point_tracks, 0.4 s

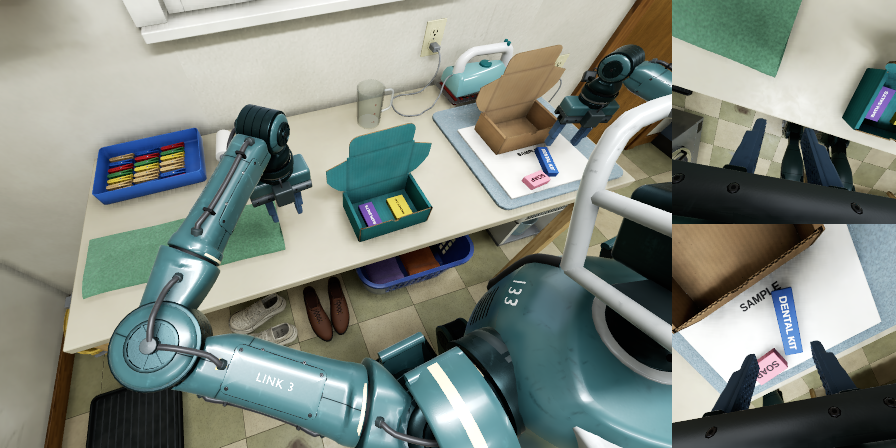R 611 -225 824, 3 55 83, 100 0 -3, 59. L -100 -26 621, 3 53 84, 92 -35 19, 40. Base. Camera 705, -2 -54 -84
0: (591.6, 99.9, 0.724)
1: (546.8, 139.5, 0.826)
2: (576.6, 139.1, 0.823)
10: (273.9, 169.9, 0.520)
11: (299.4, 205.1, 0.627)
12: (271.4, 215.3, 0.615)
base: (0.000, 0.000, 0.000)

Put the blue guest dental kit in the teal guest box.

0: (589.7, 106.1, 0.742)
1: (545.9, 143.9, 0.844)
2: (575.3, 143.9, 0.840)
10: (273.9, 169.9, 0.520)
11: (299.4, 205.1, 0.627)
12: (271.4, 215.4, 0.615)
